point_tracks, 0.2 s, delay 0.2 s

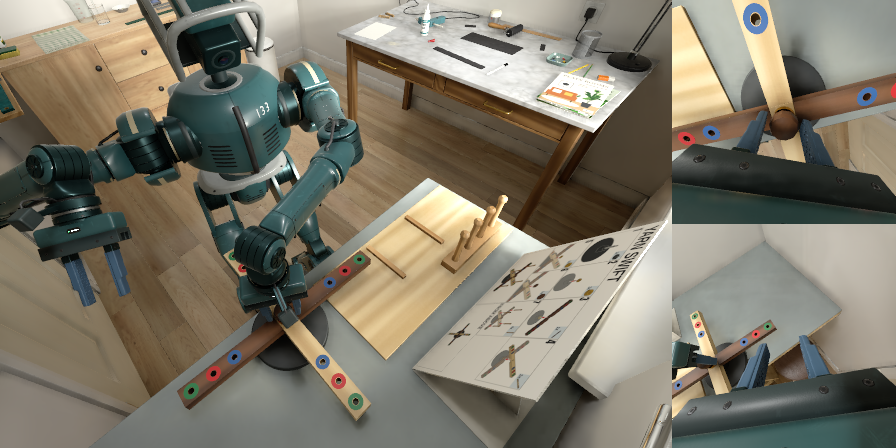R -371 110 534, 25 96 12, -95 27 -16, 43. L -106 173 661, 4 65 76, -97 21 -12, 46. Base. Camera 716, -5 -64 -77
0: (78.8, 219.9, 0.519)
1: (124.9, 285.8, 0.539)
2: (83.7, 297.5, 0.529)
10: (270.5, 278.9, 0.570)
11: (265.5, 314.0, 0.658)
12: (298.4, 306.1, 0.665)
base: (0.000, 0.000, 0.000)

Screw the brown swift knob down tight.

0: (78.8, 219.9, 0.519)
1: (125.0, 285.8, 0.539)
2: (83.8, 297.6, 0.529)
10: (270.4, 278.8, 0.570)
11: (270.8, 323.1, 0.645)
12: (292.9, 297.6, 0.678)
